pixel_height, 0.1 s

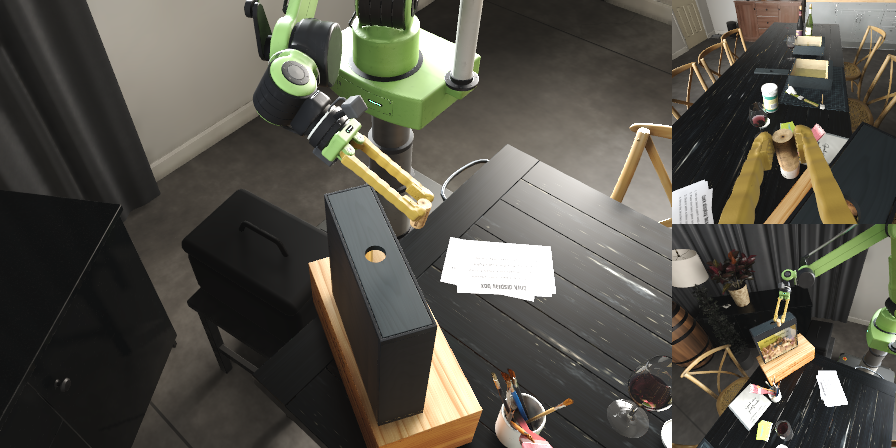R 94 665 602, 75 49 -45, -43 -16 -89, 21. Camera 1186, -3 76 65, 100 4 0

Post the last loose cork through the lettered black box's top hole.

R391211522503510486492
